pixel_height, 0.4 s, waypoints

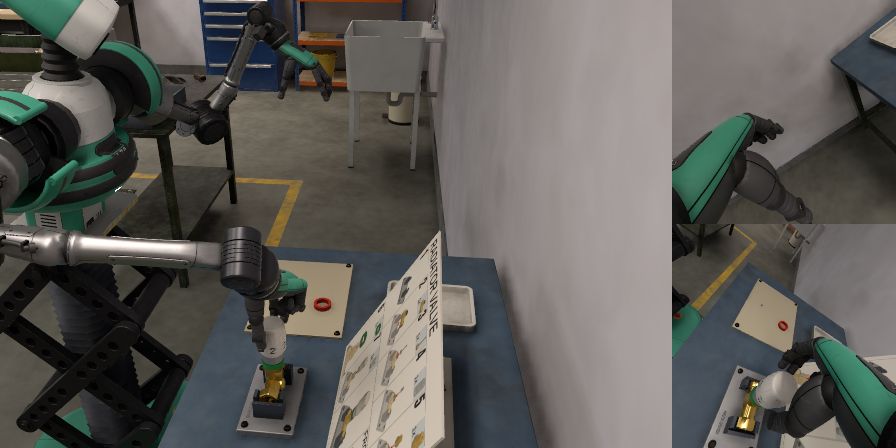R -104 578 719, -1 100 0, 29 0 96, 56, tips 15 11 124, 24 83 125, 6 82 125, -10 41 60, -22 40 54. L -84 427 1469, 0 100 0, -99 0 11, 96, tips 15 12 123, 21 -106 124, 4 -106 125, -13 -107 122, -28 -104 102. Base. Camera 726, 0 48 88, 100 0 0

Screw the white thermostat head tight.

R270326150500425500499t500500500i500499501m500500500r500499504l500499504 L303095299 B500500500
